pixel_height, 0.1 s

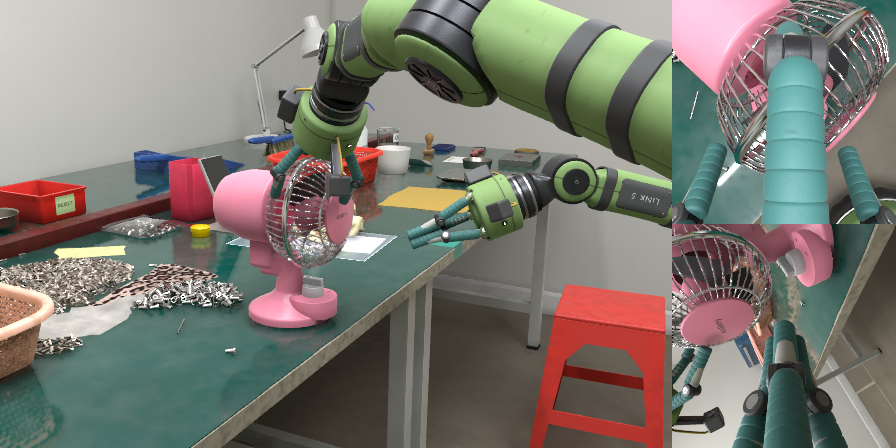R 116 273 1004, -93 37 -3, 34 88 34, 2. L -36 185 967, -24 75 62, 79 -22 57, 94. Camera 393, 0 24 97, 100 -1 0

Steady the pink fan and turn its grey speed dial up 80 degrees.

R406257091489517518499 L308183206499500500490
